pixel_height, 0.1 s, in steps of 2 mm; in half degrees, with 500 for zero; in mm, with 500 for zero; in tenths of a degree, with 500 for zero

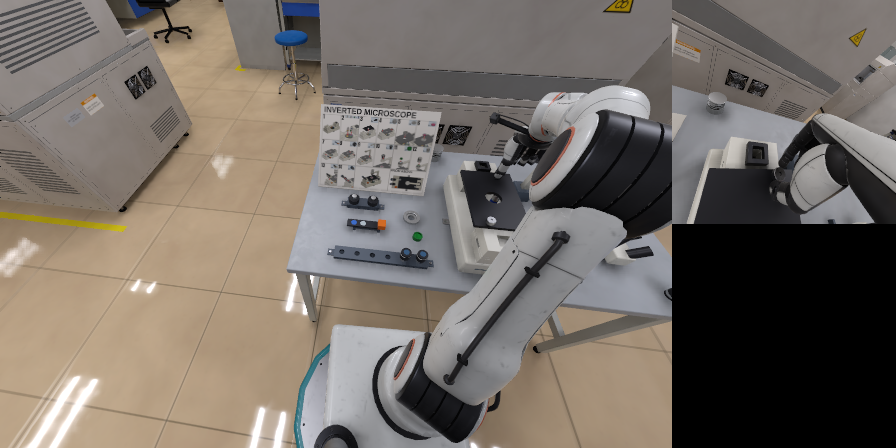R 547 545 628, 0 100 0, 60 0 80, 14, tips 22 41 177, 22 89 178, 9 63 108, -13 57 96, -30 57 86. Base. Camera 1435, 0 80 60, 100 0 0

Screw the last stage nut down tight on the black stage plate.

R501169445500500500495t484506500i514496500m500500499r500500500l500500500 B500500500
